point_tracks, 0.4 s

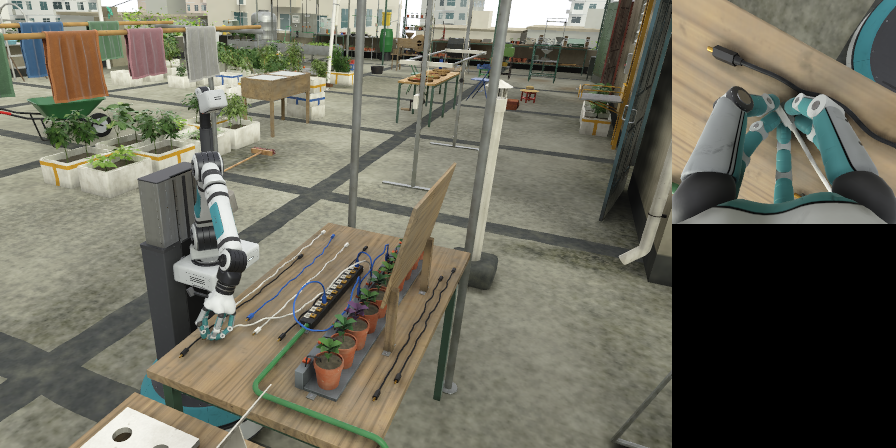R -395 349 1571, -31 93 17, 74 13 66, 24, tips 0 -22 146, 14 -4 146, 12 16 145, -11 15 145, -11 -4 146. Base. Camera 983, 3 -92 -40
0: (220.6, 298.9, 1.550)
1: (203.8, 333.4, 1.556)
2: (216.5, 333.1, 1.585)
3: (0.000, -0.022, 0.146)
4: (0.014, -0.004, 0.146)
5: (0.012, 0.016, 0.145)
6: (-0.011, 0.015, 0.145)
7: (-0.011, -0.004, 0.146)
base: (0.000, 0.000, 0.000)

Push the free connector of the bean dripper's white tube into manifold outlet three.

0: (220.4, 298.8, 1.551)
1: (202.8, 333.3, 1.555)
2: (217.0, 333.0, 1.588)
3: (0.000, 0.014, 0.120)
4: (-0.031, 0.010, 0.095)
5: (-0.015, -0.021, 0.101)
6: (0.016, -0.022, 0.099)
7: (0.032, 0.011, 0.095)
